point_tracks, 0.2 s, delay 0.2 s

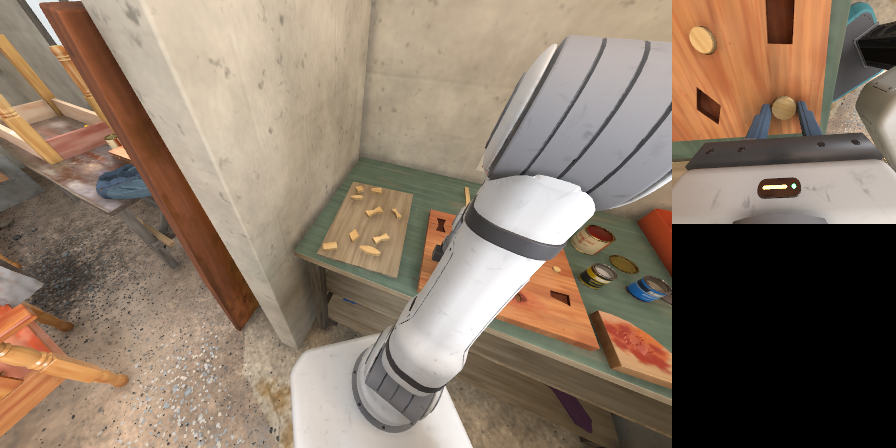R 307 153 665, 0 68 73, -37 68 -64, 39. Base. Camera 627, 0 -68 -73
0: (454.1, 250.6, 0.577)
1: (439.1, 266.8, 0.683)
2: (437.6, 283.0, 0.646)
base: (0.000, 0.000, 0.000)

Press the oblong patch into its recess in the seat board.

0: (455.9, 247.8, 0.569)
1: (440.5, 263.1, 0.679)
2: (438.9, 282.8, 0.634)
